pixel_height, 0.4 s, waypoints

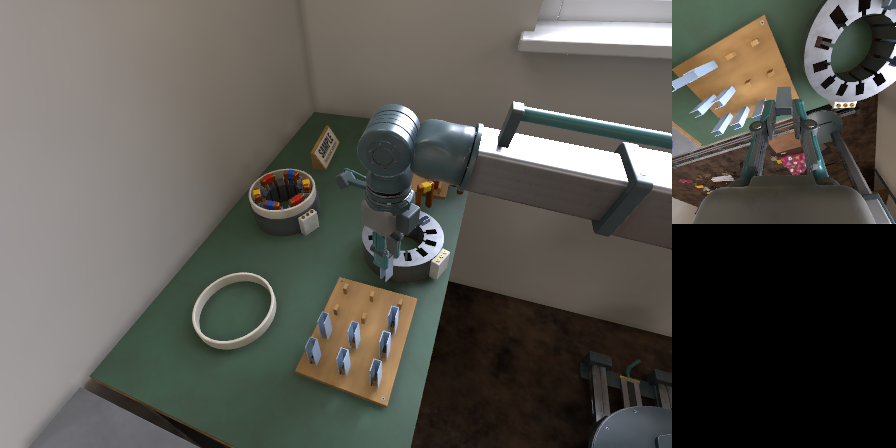R 46 485 405, 0 100 0, 68 0 73, 20. Base. Camera 620, -6 70 71, 100 9 0

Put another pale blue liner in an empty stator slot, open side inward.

R422214139500571500494 B500500500
